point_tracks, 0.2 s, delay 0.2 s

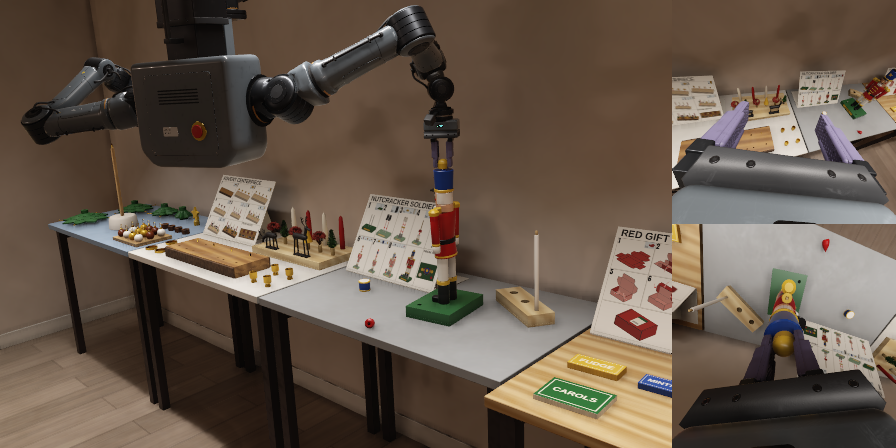R 306 -175 1903, 7 97 24, -94 -1 34, 29. L -553 -409 2302, 85 33 42, 37 19 -91, 94. Base. Camera 1532, -7 -97 -23
0: (440.5, 119.6, 1.875)
1: (450.5, 161.6, 1.895)
2: (433.5, 161.9, 1.911)
10: (141.9, 90.5, 2.252)
11: (178.0, 105.4, 2.250)
12: (172.9, 104.4, 2.354)
base: (0.000, 0.000, 0.000)

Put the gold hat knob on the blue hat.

0: (440.1, 120.0, 1.875)
1: (443.7, 162.5, 1.894)
2: (439.8, 161.8, 1.912)
10: (141.8, 90.5, 2.252)
11: (178.0, 105.4, 2.250)
12: (172.9, 104.4, 2.354)
